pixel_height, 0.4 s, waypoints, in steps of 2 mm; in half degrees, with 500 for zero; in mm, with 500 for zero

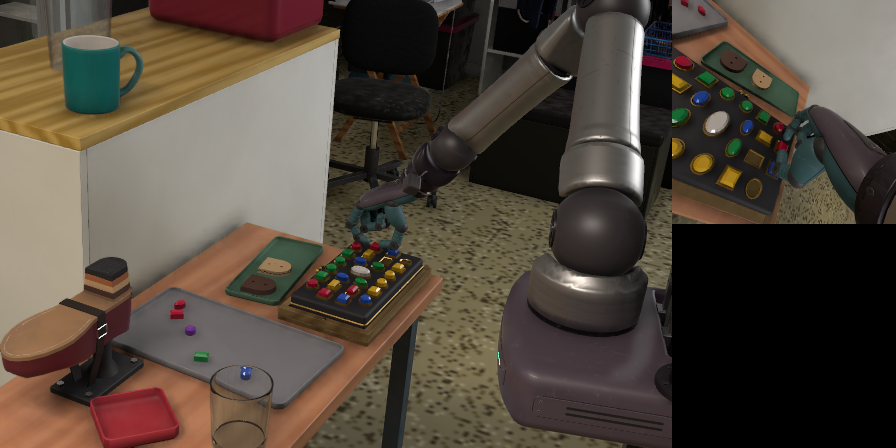R 124 756 1578, 0 100 0, -90 0 44, 8, tips 18 31 106, 18 62 108, 6 45 62, -10 43 56, -22 42 50. Camera 1584, 3 41 91, 100 -8 0

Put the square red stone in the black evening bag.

R374244417500500500505t500496501i500500500m500500500r500500500l501500500
